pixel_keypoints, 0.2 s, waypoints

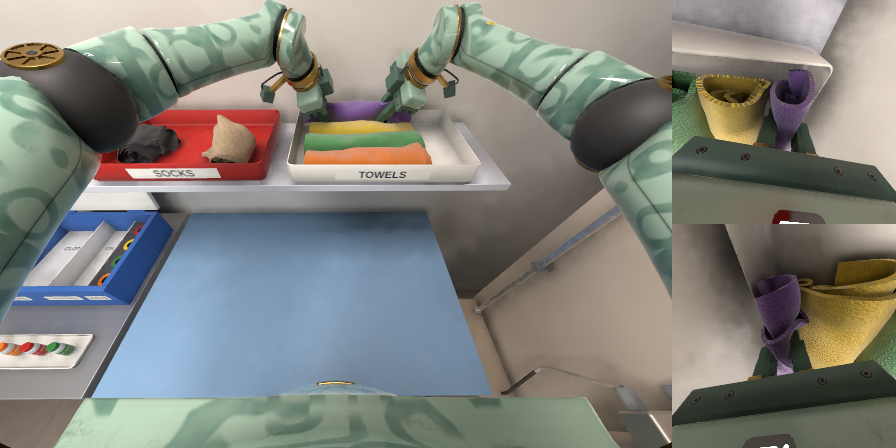R 115 -283 569, -41 19 89, 8 98 -17, 18. L -24 -273 560, 31 15 94, -7 -98 18, 18. Base. Head 0 50. Camera 1472, 0 -64 -77

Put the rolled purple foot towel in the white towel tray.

R577284513543330510544346512 L469287510489332507490348510 B500500500 E500497
